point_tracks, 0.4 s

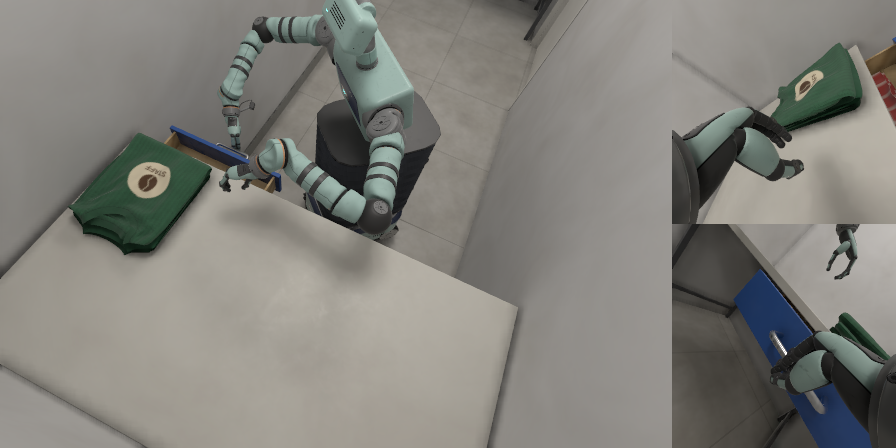R -375 -290 1418, -6 75 66, 13 66 -74, 0, tips 13 33 104, 18 42 105, 4 34 101. L -288 -108 1073, -30 46 83, 94 -2 35, 29, tips 13 -18 104, 18 -60 106, 3 -60 105. Base. Camera 1898, 10 -44 -89
0: (232.6, 117.3, 1.339)
1: (236.6, 145.5, 1.426)
2: (236.3, 148.1, 1.411)
3: (0.013, 0.033, 0.104)
4: (0.018, 0.042, 0.105)
5: (0.004, 0.034, 0.101)
10: (238.8, 160.6, 0.973)
11: (243.8, 185.7, 1.081)
12: (226.4, 185.5, 1.064)
13: (0.013, -0.018, 0.104)
14: (0.018, -0.060, 0.106)
15: (0.003, -0.060, 0.105)
base: (0.000, 0.000, 0.000)

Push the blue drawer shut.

0: (225.6, 125.9, 1.319)
1: (230.2, 153.9, 1.406)
2: (229.7, 156.7, 1.391)
3: (0.013, 0.037, 0.103)
4: (0.018, 0.039, 0.104)
5: (0.002, 0.042, 0.105)
10: (238.5, 161.1, 0.973)
11: (243.6, 186.2, 1.082)
12: (226.0, 185.9, 1.065)
13: (0.013, -0.019, 0.104)
